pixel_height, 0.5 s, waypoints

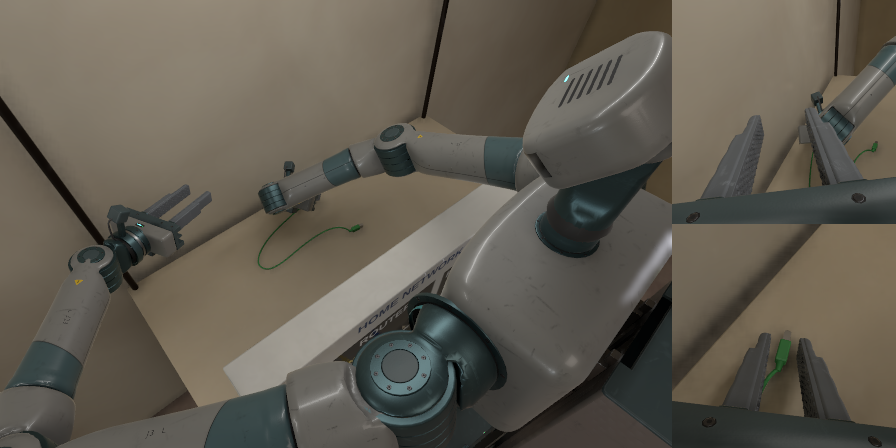R -78 968 895, 31 67 67, 91 0 -42, 29. L -304 660 610, 40 23 89, 92 -5 -40, 46. Base. Camera 997, 0 78 63, 100 0 0

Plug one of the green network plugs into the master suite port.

R311197013 L194194337500500499500
